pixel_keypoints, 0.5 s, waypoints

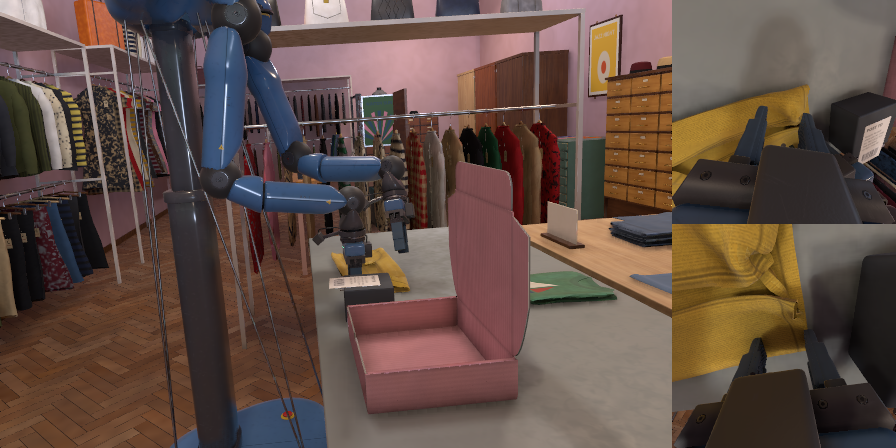R 51 162 1319, 7 98 19, 7 18 -98, 47. L 176 62 1375, 9 97 -24, -31 -20 -93, 39. Base. Camera 430, -7 -98 -19

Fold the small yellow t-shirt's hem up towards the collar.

R516527501517589498520600504 L559469500562530497566536503 B500500500
